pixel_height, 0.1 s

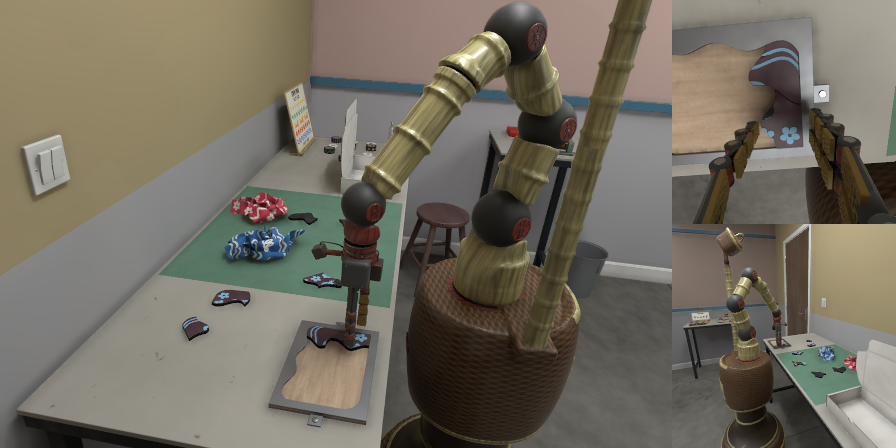R 66 607 777, 0 100 0, 21 0 98, 61. Base. Camera 653, 2 43 90, 100 -5 0

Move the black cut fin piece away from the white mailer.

R347315058500523500533
